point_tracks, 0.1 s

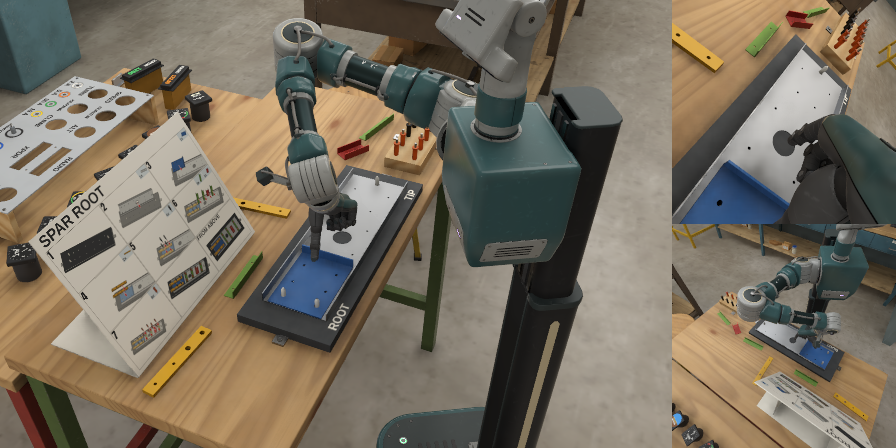R -20 29 1424, -2 83 55, 35 -51 78, 72, tips 15 -12 123, 15 105 124, 6 43 75, -10 40 66, -21 39 60. Base. Camera 1013, 0 -77 -64
0: (325.7, 185.2, 1.358)
1: (316.5, 250.5, 1.388)
2: (333.2, 225.8, 1.460)
3: (0.015, -0.012, 0.123)
4: (0.015, 0.105, 0.124)
5: (0.006, 0.043, 0.075)
6: (-0.010, 0.040, 0.066)
7: (-0.021, 0.039, 0.060)
base: (0.000, 0.000, 0.000)

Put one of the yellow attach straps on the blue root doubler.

0: (321.8, 181.8, 1.365)
1: (309.8, 243.4, 1.405)
2: (330.4, 224.6, 1.460)
3: (0.015, -0.003, 0.124)
4: (0.015, 0.090, 0.124)
7: (-0.021, 0.039, 0.059)
